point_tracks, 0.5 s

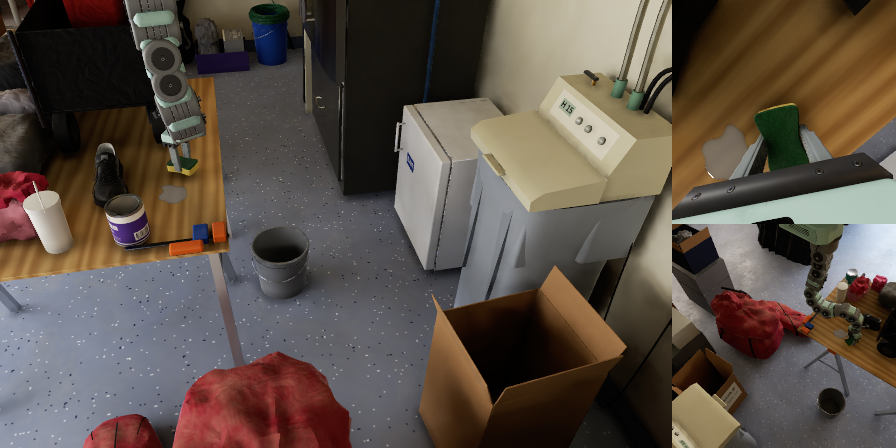R -543 -215 1948, -1 77 64, 34 -60 72, 52. Base. Camera 1826, 1 -77 -64
0: (175.8, 132.9, 1.871)
1: (176.3, 167.7, 1.922)
2: (187.3, 157.2, 1.974)
base: (0.000, 0.000, 0.000)

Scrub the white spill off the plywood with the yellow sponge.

0: (167.8, 145.2, 1.849)
1: (169.8, 180.3, 1.899)
2: (178.5, 169.2, 1.952)
